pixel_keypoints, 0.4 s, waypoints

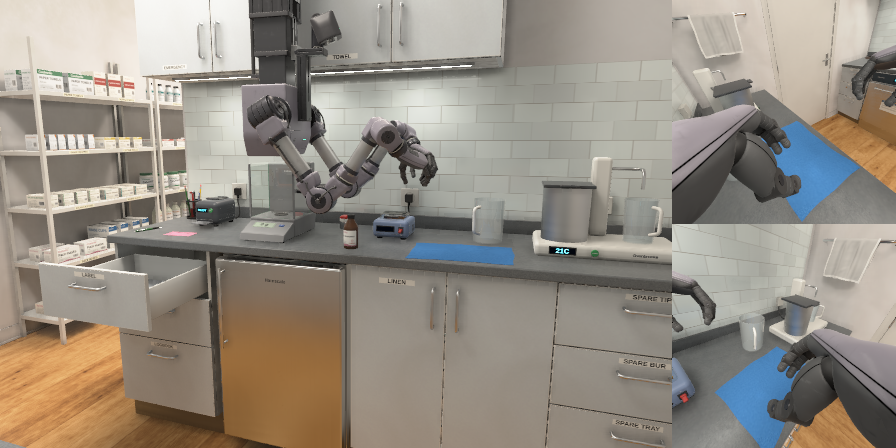R 266 -151 1674, 5 78 62, 100 -9 3, 40, tips 15 19 124, 23 75 125, 5 74 126, -13 75 122, -34 75 109. L 330 -194 1915, -19 95 -27, -84 -2 54, 40, tips 15 -19 124, 23 -74 125, 5 -74 126, -13 -75 122, -34 -75 109. Base. Camera 1328, -1 -98 -18

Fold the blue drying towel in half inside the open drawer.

R601431513594480503608480499t500500500i500499500m500500500r500500500l500500500 L607422477598467486613467488t500500501i500500500m500500499r500500500l500500500 B500500500
